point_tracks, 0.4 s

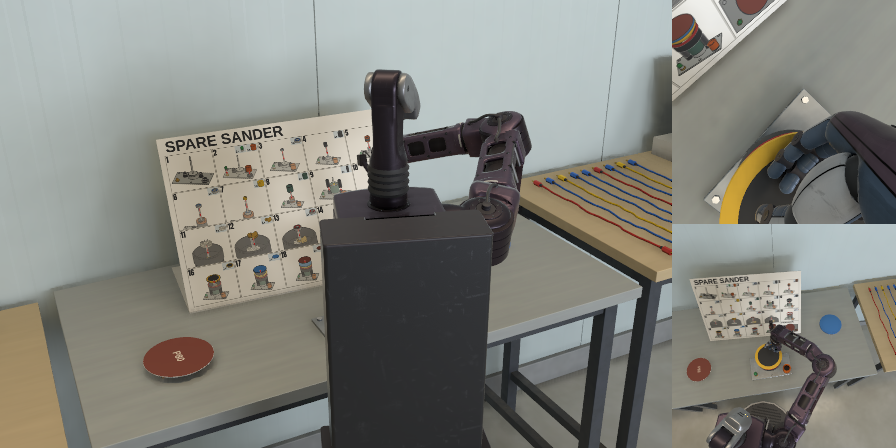R 60 26 1758, -64 77 2, 65 52 55, 18, tips 13 23 105, 20 56 106, 6 51 104, -8 34 55, -18 33 50. Base. Camera 952, -4 -91 -42
0: (395.8, 193.4, 1.756)
1: (356.2, 230.1, 1.748)
2: (366.8, 238.8, 1.769)
3: (0.013, 0.023, 0.105)
4: (0.020, 0.056, 0.106)
5: (0.006, 0.051, 0.104)
6: (-0.008, 0.034, 0.055)
7: (-0.018, 0.033, 0.050)
base: (0.000, 0.000, 0.000)

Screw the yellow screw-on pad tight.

0: (413.7, 203.7, 1.710)
1: (371.6, 240.2, 1.699)
2: (385.4, 251.6, 1.726)
5: (0.007, 0.073, 0.107)
7: (-0.017, 0.033, 0.050)
